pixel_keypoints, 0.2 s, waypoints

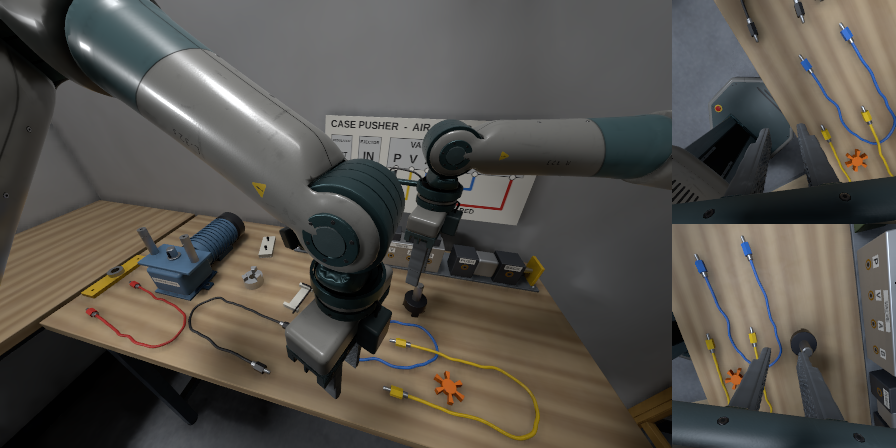R 170 103 475, 1 83 55, 58 -46 68, 36. L 8 207 316, -1 83 55, 59 -44 67, 36. Base. Camera 1361, 0 -83 -55

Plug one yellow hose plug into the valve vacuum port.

R587547477572628474576597486 L562701498553734505543800490 B500500500
